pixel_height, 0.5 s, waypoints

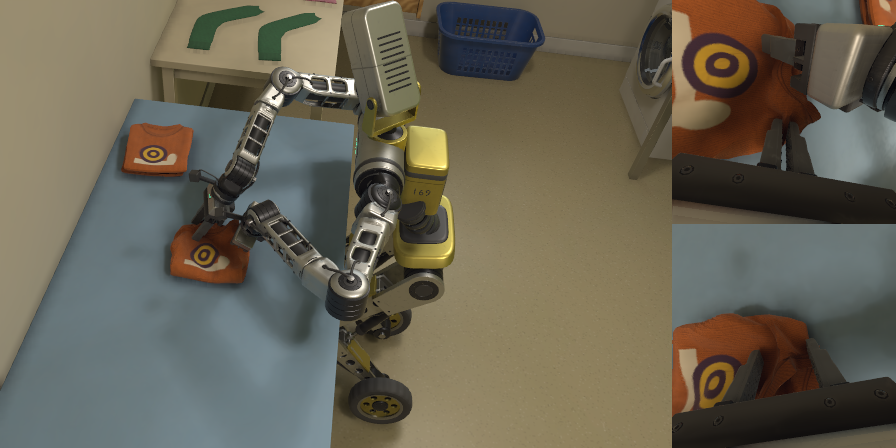R -226 1339 1319, -51 85 -14, -16 7 98, 54. L -113 1313 1279, -31 82 48, 34 -38 86, 7. Base. Camera 1368, 7 70 71, 100 -10 0

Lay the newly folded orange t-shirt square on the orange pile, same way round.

R196229020 L238234055500500500501 B500500500
